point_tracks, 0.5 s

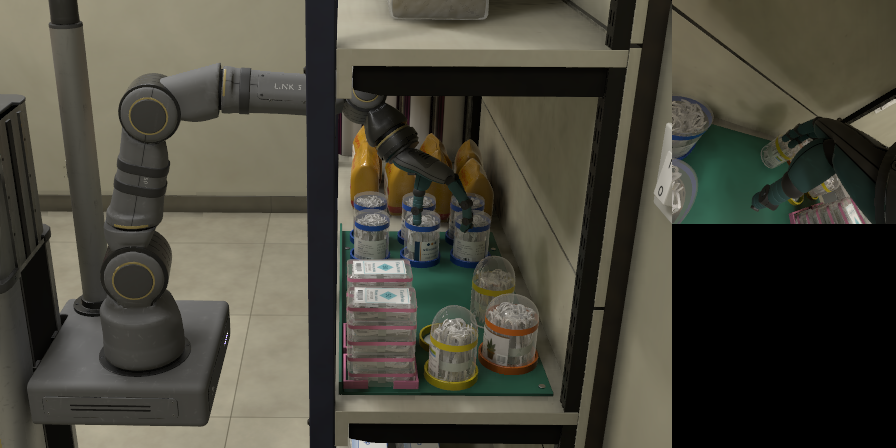R 157 -5 1305, 14 95 28, 78 7 -63, 74, tips 13 -4 105, 18 83 106, 3 83 105. Base. Camera 631, 0 -92 -40
0: (432.0, 140.6, 1.272)
1: (414.2, 217.3, 1.335)
2: (468.2, 221.8, 1.276)
3: (0.013, -0.004, 0.105)
4: (0.018, 0.083, 0.106)
5: (0.003, 0.083, 0.105)
base: (0.000, 0.000, 0.000)

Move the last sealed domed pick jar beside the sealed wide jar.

0: (485.0, 157.9, 1.187)
1: (466.4, 239.2, 1.250)
2: (522.0, 246.2, 1.183)
4: (0.018, 0.082, 0.106)
5: (0.003, 0.082, 0.105)
